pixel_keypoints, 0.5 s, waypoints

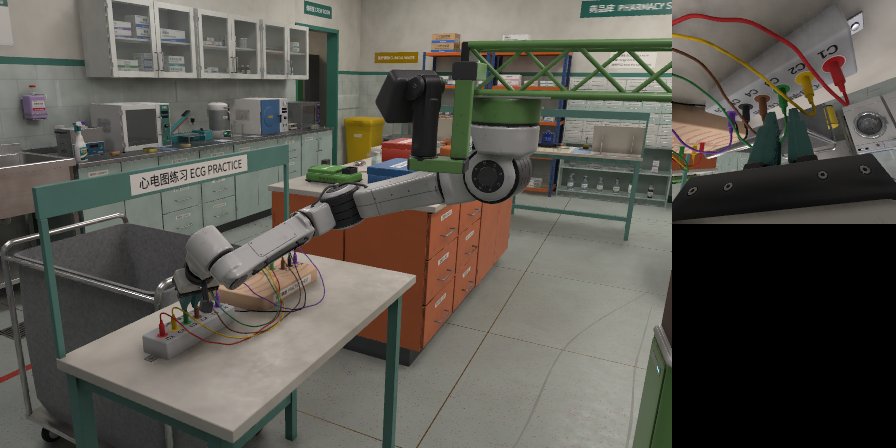R -351 185 1263, -39 61 70, -81 14 -57, 14. Base. Camera 625, 1 -96 -26

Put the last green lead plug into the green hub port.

R378513450388567456352578431 B500500500
